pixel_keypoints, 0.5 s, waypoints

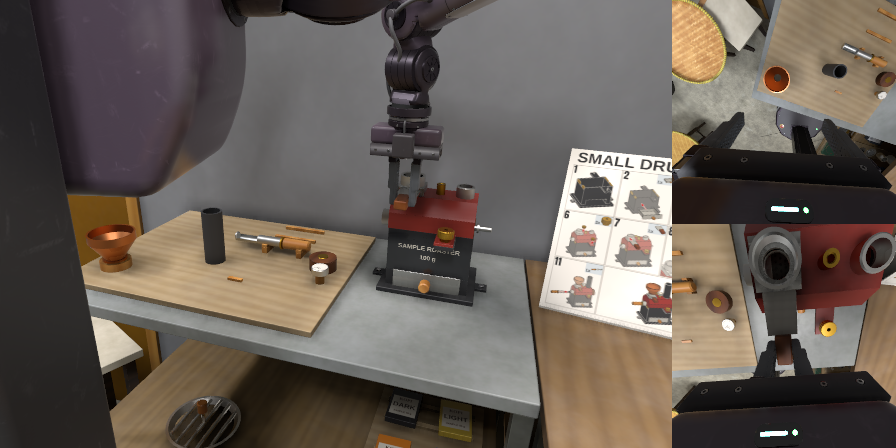R 113 -45 787, -2 93 36, 95 13 -28, 21. L -413 -224 800, -2 93 36, 100 4 -5, 110. Base. Camera 439, 2 -93 -36

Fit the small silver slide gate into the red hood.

R572352505561457501572459509 B500500500
